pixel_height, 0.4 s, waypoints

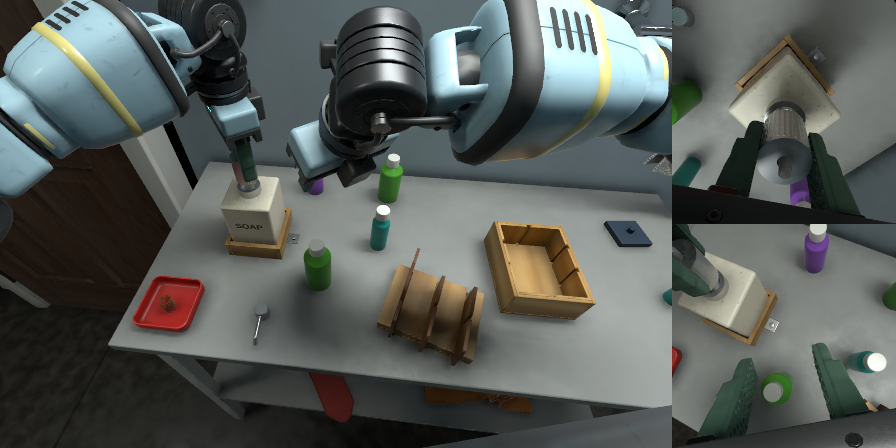R -17 305 344, -25 87 43, 86 -1 51, 46. L -145 342 409, 1 100 0, -49 0 87, 34. Base. Head -8 50. Camera 523, 0 77 64, 100 0 0

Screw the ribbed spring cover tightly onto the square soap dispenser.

L245169172500523500466 B500500500
